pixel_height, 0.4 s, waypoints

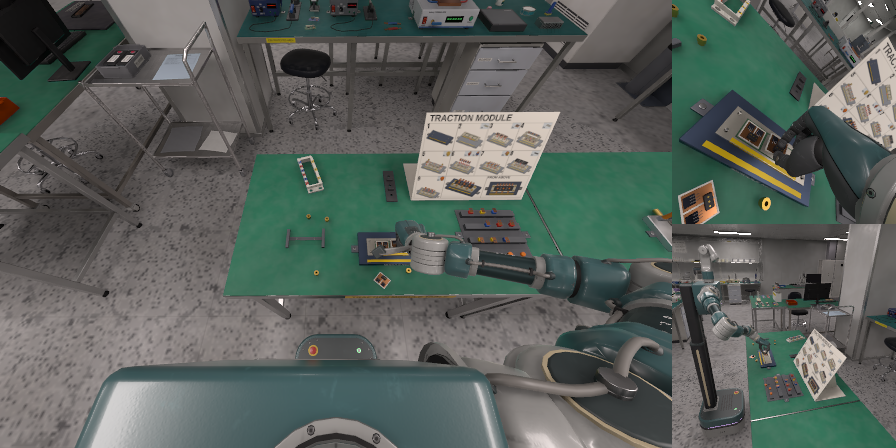R 194 634 290, 8 100 3, -1 -3 100, 0, tips 15 34 124, 16 56 125, 7 44 71, -10 41 63, -21 39 57. Base. Head 0 60. Camera 690, 0 87 50, 100 0 0

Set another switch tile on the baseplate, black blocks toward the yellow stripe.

R398244051500501500499t500502499i500498500m500500500r500500501l501500501 B501500500
